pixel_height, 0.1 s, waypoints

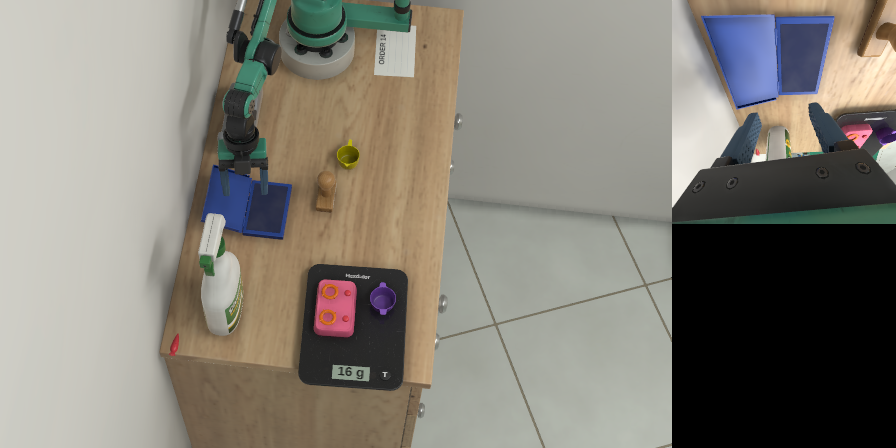R -140 1591 999, 1 97 -25, 100 0 5, 52. Camera 1698, 1 86 50, 100 -1 0

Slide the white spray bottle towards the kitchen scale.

R221183102501493499500
